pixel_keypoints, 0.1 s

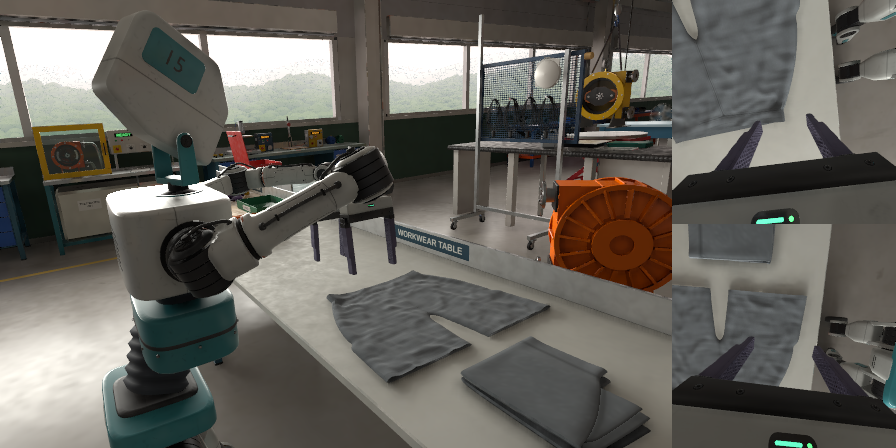R 94 102 1080, 12 98 15, -88 18 -44, 108. L -18 96 1349, 5 97 25, -88 16 -45, 82. Base. Camera 1417, -5 -97 -25

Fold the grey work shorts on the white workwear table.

R538493476566555471524573468 L494497513484555515508546512 B500500500
